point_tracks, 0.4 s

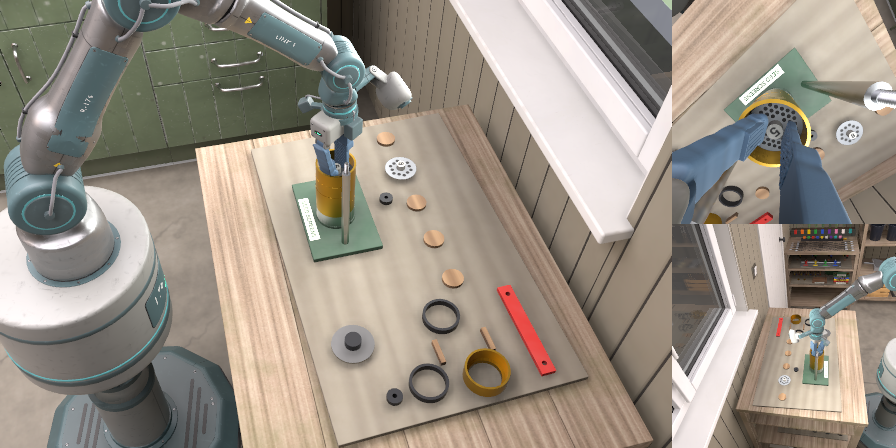R 8 -124 1423, 1 63 78, 66 -59 46, 22. Base. Camera 1182, 0 -64 -77
0: (338.6, 117.5, 1.330)
1: (332.1, 167.2, 1.414)
2: (345.7, 155.9, 1.433)
base: (0.000, 0.000, 0.000)

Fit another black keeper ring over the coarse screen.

0: (338.6, 106.8, 1.311)
1: (332.1, 157.8, 1.395)
2: (345.8, 146.5, 1.414)
